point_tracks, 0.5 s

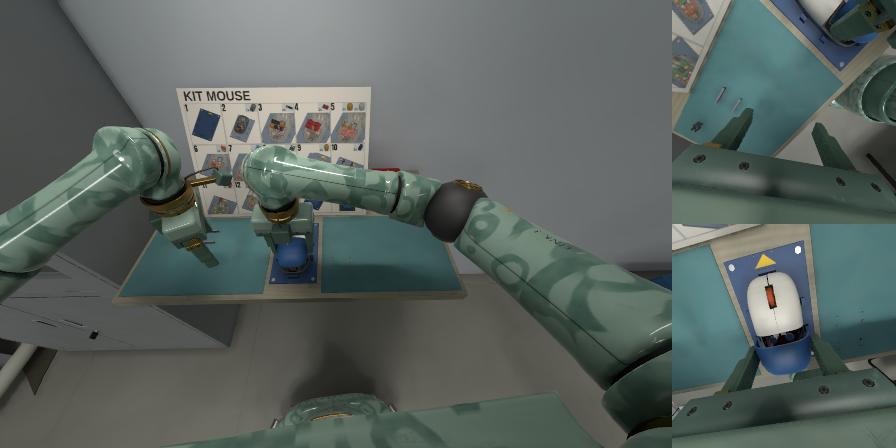R -99 52 508, 1 63 77, 100 -3 1, 69. L -266 42 465, 0 63 78, 45 69 -56, 83. Base. Head -6 51. Camera 487, 0 -63 -77
0: (281.0, 210.1, 0.415)
1: (271.8, 246.6, 0.508)
2: (311.1, 245.4, 0.509)
10: (175.2, 202.8, 0.372)
11: (210.6, 262.8, 0.437)
12: (204.2, 225.8, 0.494)
base: (0.000, 0.000, 0.000)
head: (-0.106, 0.885)

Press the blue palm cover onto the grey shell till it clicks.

0: (280.9, 210.1, 0.416)
1: (272.3, 246.2, 0.508)
2: (309.5, 245.5, 0.509)
10: (175.3, 202.8, 0.372)
11: (210.8, 262.7, 0.437)
12: (204.3, 225.8, 0.494)
